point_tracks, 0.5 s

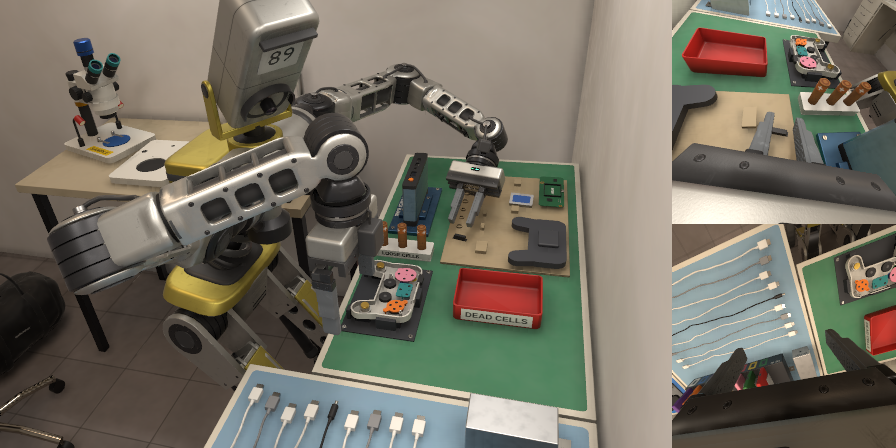R 18 90 760, 9 83 54, 39 -53 75, 110. L 262 -11 1231, -37 88 -29, -86 -21 47, 28. Base. Camera 738, -9 -83 -54
0: (341.4, 214.0, 0.695)
1: (329.2, 326.1, 0.712)
2: (366.9, 263.1, 0.809)
10: (478.0, 168.4, 1.266)
11: (449.6, 215.2, 1.242)
12: (471.6, 220.0, 1.220)
base: (0.000, 0.000, 0.000)

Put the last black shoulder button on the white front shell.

0: (341.3, 214.2, 0.695)
1: (329.1, 326.3, 0.711)
2: (366.8, 263.2, 0.809)
10: (468.0, 162.7, 1.192)
11: (447.3, 217.0, 1.239)
12: (472.2, 222.4, 1.214)
